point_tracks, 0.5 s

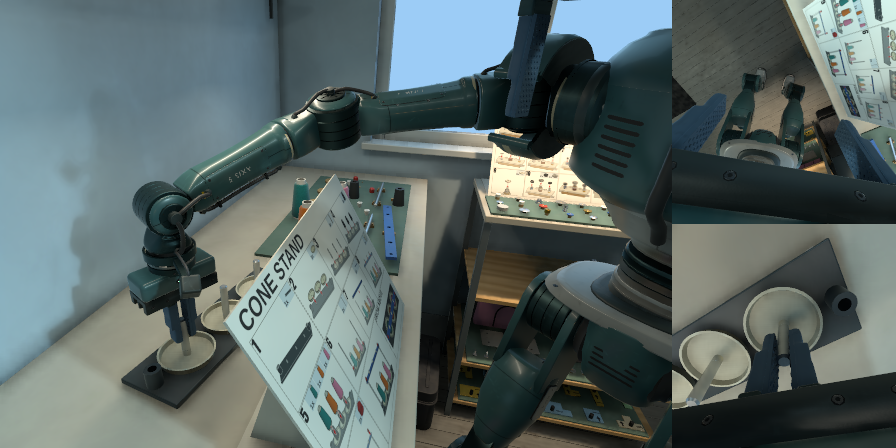R -239 166 603, -5 90 44, -65 30 -70, 12. L 186 -79 273, -3 91 42, -58 -36 73, 110. Base. Camera 1295, 3 -91 -42
0: (171.6, 263.8, 0.550)
1: (191.4, 324.2, 0.614)
2: (172.5, 334.4, 0.591)
10: (663.4, -102.6, 0.222)
11: (513.4, 99.6, 0.321)
12: (716.9, 127.6, 0.225)
base: (0.000, 0.000, 0.000)

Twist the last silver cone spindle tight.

0: (170.8, 264.8, 0.548)
1: (187.9, 330.4, 0.601)
2: (176.3, 328.1, 0.604)
10: (663.5, -102.4, 0.222)
11: (513.4, 99.8, 0.321)
12: (717.0, 127.9, 0.225)
